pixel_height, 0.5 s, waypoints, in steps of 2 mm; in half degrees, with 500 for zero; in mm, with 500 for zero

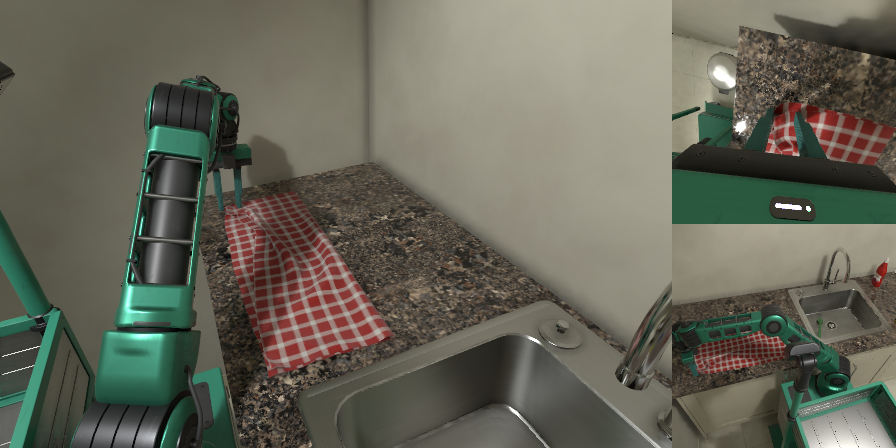R -328 517 1004, -10 99 -4, 89 10 44, 38. Camera 1444, -3 51 86, 100 5 0

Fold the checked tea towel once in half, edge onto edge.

R234203462500500500464
